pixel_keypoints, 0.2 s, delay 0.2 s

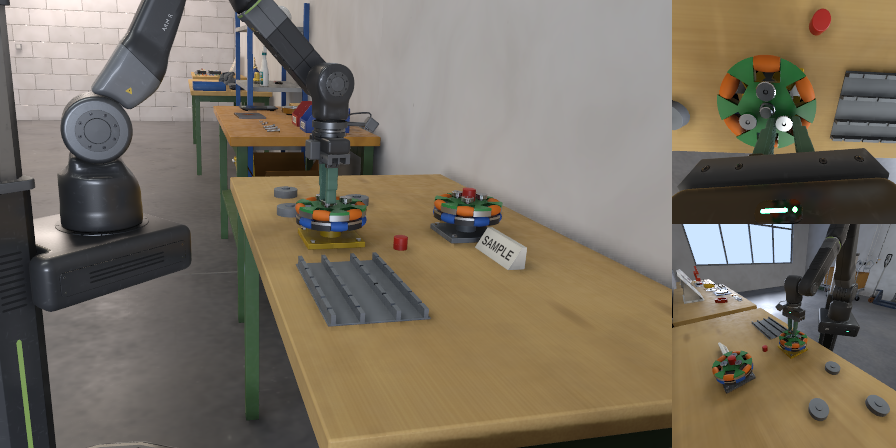R -17 -58 1252, -3 96 27, 37 26 -89, 23. Base. Camera 388, 3 -96 -27

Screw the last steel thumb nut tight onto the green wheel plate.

R492368500495454497486459503 B500500500
